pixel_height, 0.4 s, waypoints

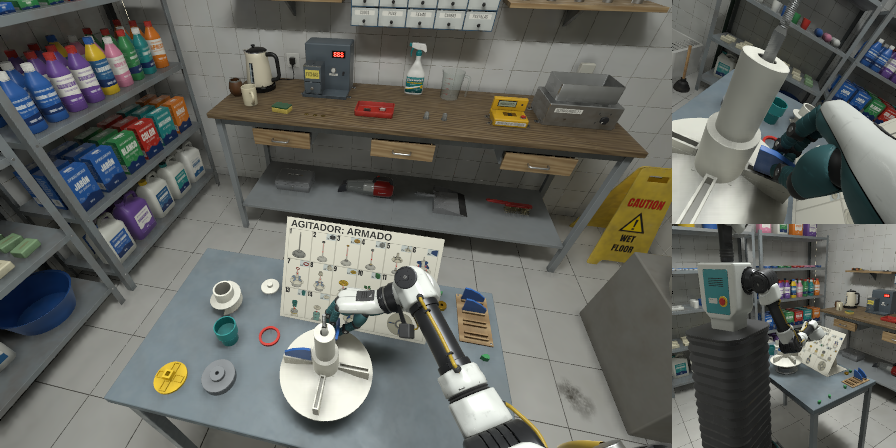R 0 692 394, -41 91 -12, -90 -37 23, 0, tips 15 39 124, 24 53 125, 6 54 125, -10 43 56, -22 42 51. Base. Head -18 42. Camera 845, 0 67 74, 100 0 0

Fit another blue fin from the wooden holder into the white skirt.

R332329151494500472500t505539477i494476487m499481488r500500500l500500500 B500500500
